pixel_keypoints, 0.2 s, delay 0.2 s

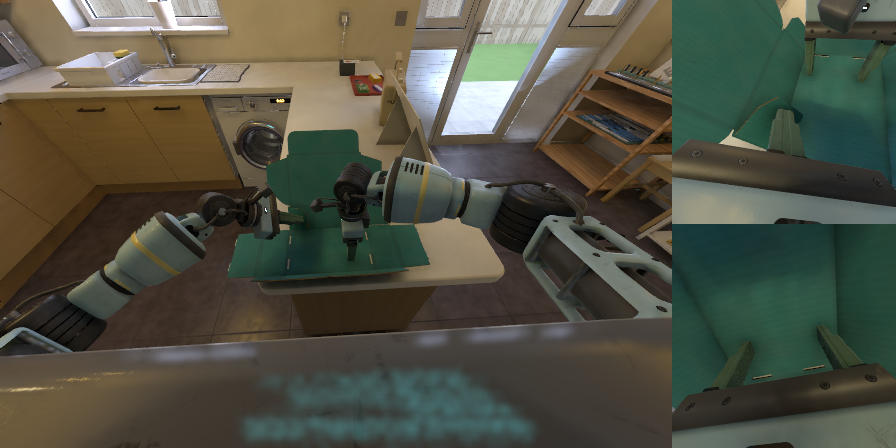R 36 53 631, 0 66 75, -7 -75 66, 84. L -106 -11 628, 74 11 66, 20 91 -37, 0. Base. Head -3 49. Camera 524, 0 -66 -75

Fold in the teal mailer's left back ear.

R514487515514556508510507516 L425483522466499517464485521 B500500500
